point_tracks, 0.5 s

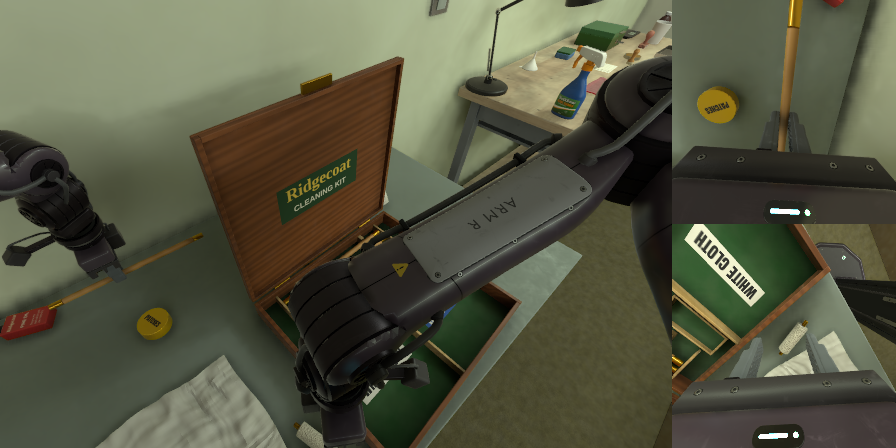R 3 272 458, 0 70 71, 13 71 -70, 55. L -442 98 642, -7 64 77, -62 -63 47, 11. Base. Head 0 46. Camera 619, 0 -70 -72
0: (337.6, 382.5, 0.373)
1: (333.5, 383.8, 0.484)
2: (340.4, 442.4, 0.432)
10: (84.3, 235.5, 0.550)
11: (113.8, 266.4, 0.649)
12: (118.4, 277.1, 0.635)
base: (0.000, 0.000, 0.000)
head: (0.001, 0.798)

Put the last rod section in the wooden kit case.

0: (337.5, 382.3, 0.373)
1: (333.3, 383.5, 0.484)
2: (340.3, 442.0, 0.432)
10: (84.4, 286.7, 0.474)
11: (120.9, 314.6, 0.572)
12: (121.5, 328.0, 0.556)
head: (-0.001, 0.798)
